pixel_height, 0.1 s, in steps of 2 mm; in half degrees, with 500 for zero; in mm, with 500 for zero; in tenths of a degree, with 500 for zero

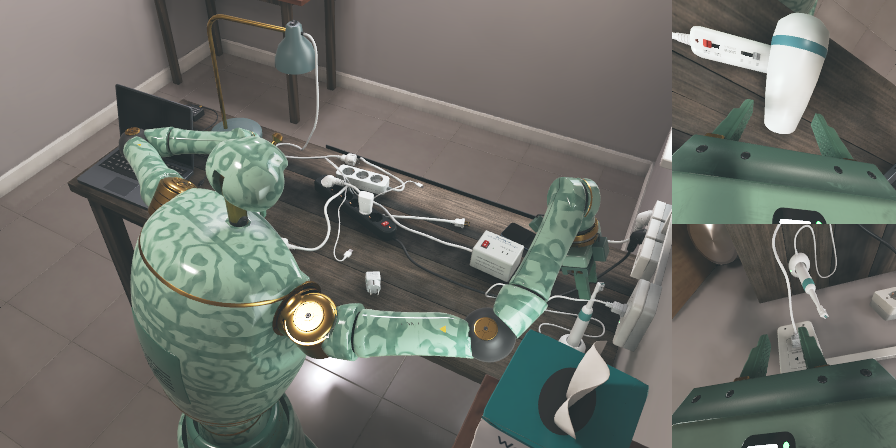R 481 919 769, 33 93 -18, 50 -1 87, 40. L -266 1149 1245, -4 99 -16, -97 0 25, 82. Base. Camera 2029, -1 70 72, 100 2 0

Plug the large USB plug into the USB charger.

R587284555 L247216429500499500500 B500500500
